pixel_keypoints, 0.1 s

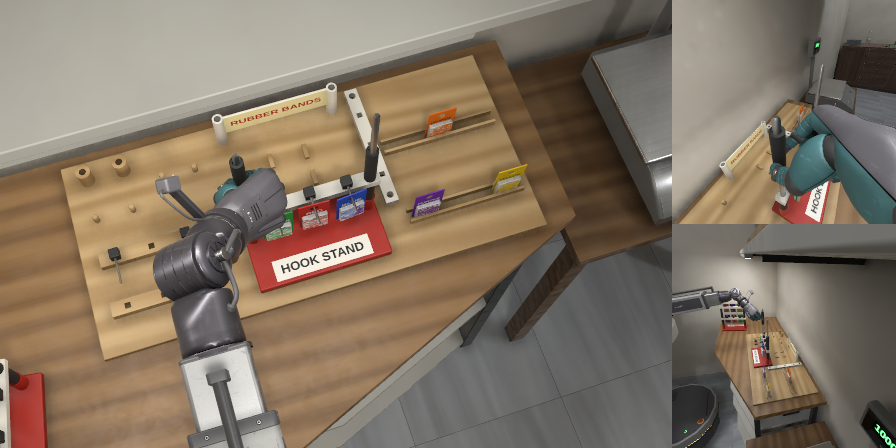R -128 -59 1170, -30 -23 92, 89 -43 18, 0, tips 15 34 122, 16 61 122, 7 32 71, -8 29 65, -17 31 57. Camera 1324, 1 -37 -93

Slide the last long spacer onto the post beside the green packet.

R427477530400453527414444527t501509497i501492498m500500501r499500498l501500501
